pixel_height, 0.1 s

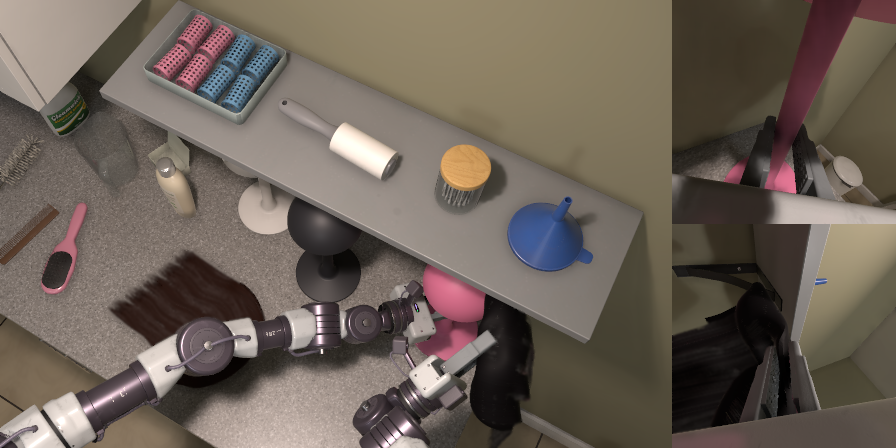R 235 1026 300, 77 -37 52, -39 -92 -7, 14. L 242 1313 455, 93 24 29, 29 0 -96, 22. Camera 1473, -1 90 43, 100 1 0

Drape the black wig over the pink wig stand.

R495334448500500499494 L462300160500500500490
